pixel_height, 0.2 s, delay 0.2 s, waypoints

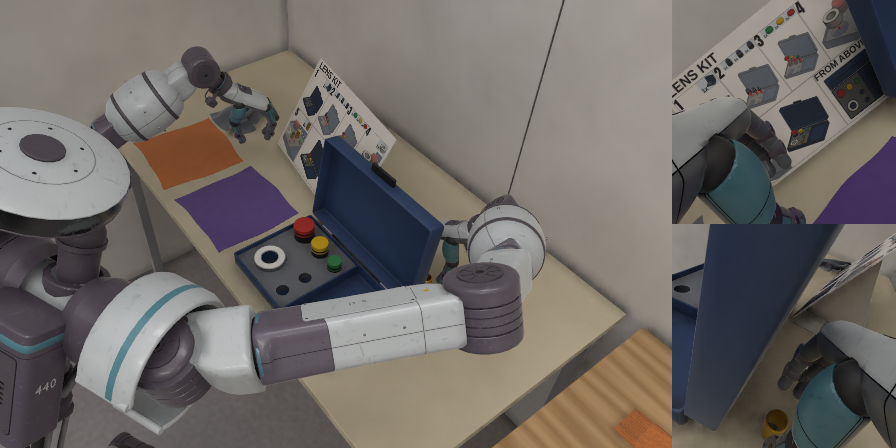R 246 1187 1010, -19 97 -17, -64 0 77, 55, tips 21 20 153, 30 95 154, 5 96 154. L -205 1102 1409, -1 100 0, -94 0 -34, 48, tips 22 -24 153, 30 -92 155, 5 -93 155. Base. Camera 1263, 1 72 70, 100 -2 0

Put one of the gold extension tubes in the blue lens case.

R428267075500500500501t500499500i500501500m501500500 L253134161500499500500t500500500 B500500500
